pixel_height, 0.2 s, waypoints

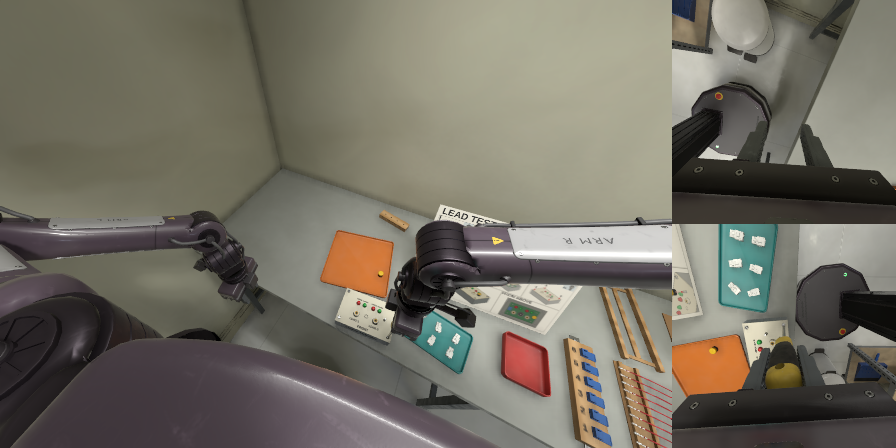R 149 546 157, 1 100 -1, -36 -1 -93, 33. L -260 652 271, 0 100 0, 23 0 97, 42. Base. Head 20 50. Camera 755, 0 77 64, 100 0 0

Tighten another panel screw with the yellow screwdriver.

R399320210500445500468 L249291103 B500500500
